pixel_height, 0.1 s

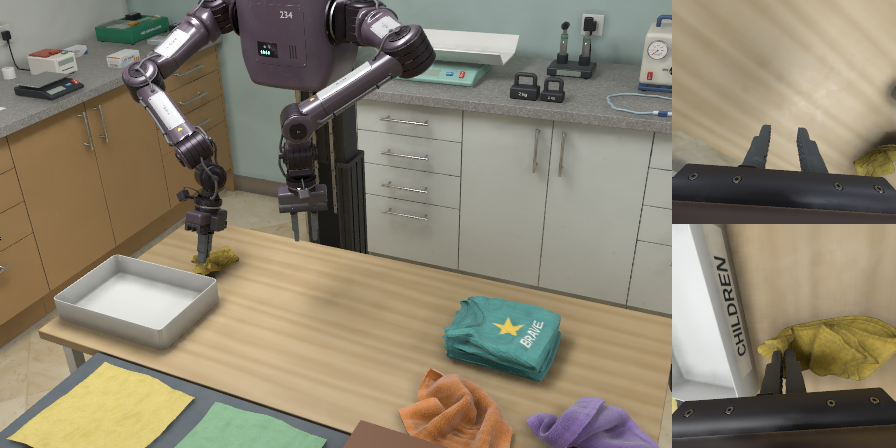R -383 931 1582, -16 94 -29, 45 34 83, 4. L -116 842 1515, 0 100 0, -100 0 -3, 32. Base. Camera 985, -2 47 88, 100 5 0

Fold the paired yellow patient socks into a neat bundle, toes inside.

R203255057497501502501 L305234143 B500500500
